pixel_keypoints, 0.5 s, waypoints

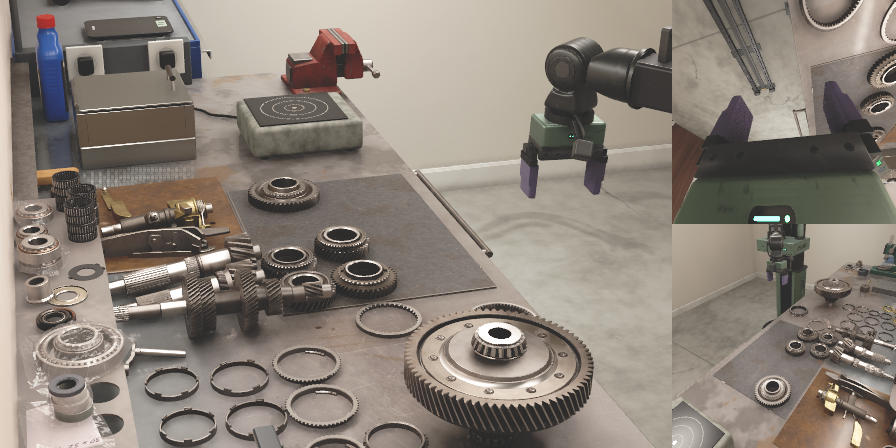R 331 -58 1648, -3 90 43, -98 6 -19, 89. Base. Camera 838, 0 -91 -42

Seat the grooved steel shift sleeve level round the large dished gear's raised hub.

R716328492709448485674426507
